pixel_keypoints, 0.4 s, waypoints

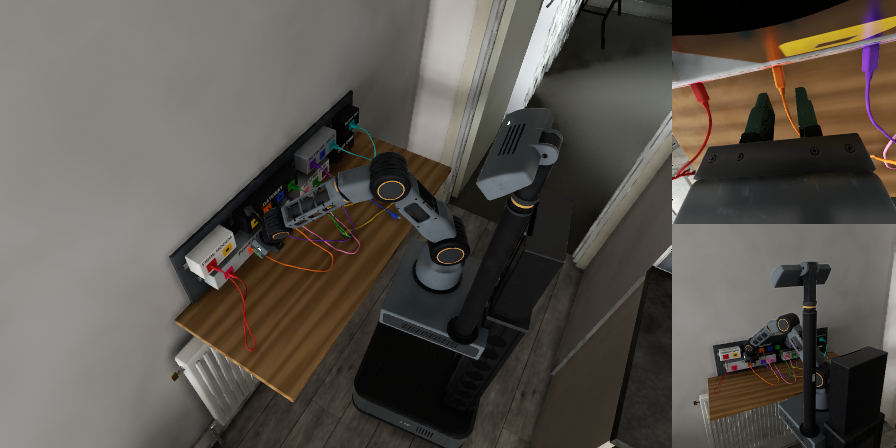R -227 76 1380, -36 41 84, 56 -63 54, 29. Base. Camera 2099, 0 -65 -76

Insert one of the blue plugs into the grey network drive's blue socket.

R449497467437520481451511474 B500500500
